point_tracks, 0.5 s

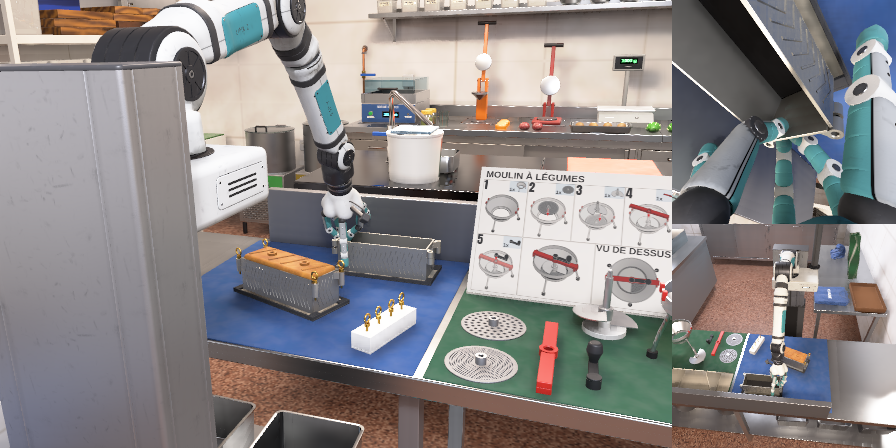R 26 31 1538, 10 77 63, -93 -14 33, 0, tips 0 -5 146, 100 -33 140, 6 7 146, -5 7 146, -90 -29 145. Base. Camera 552, -2 -96 -29
0: (340.5, 197.8, 1.462)
1: (348.7, 235.5, 1.535)
2: (341.4, 234.4, 1.541)
3: (0.000, -0.005, 0.146)
4: (0.100, -0.033, 0.140)
5: (0.006, 0.007, 0.146)
6: (-0.005, 0.007, 0.146)
7: (-0.090, -0.029, 0.145)
base: (0.000, 0.000, 0.000)

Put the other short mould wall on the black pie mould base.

0: (341.4, 199.7, 1.463)
1: (353.3, 238.1, 1.532)
2: (337.5, 235.4, 1.546)
3: (0.000, 0.022, 0.124)
4: (0.100, -0.032, 0.140)
5: (-0.011, -0.014, 0.126)
6: (0.011, -0.014, 0.126)
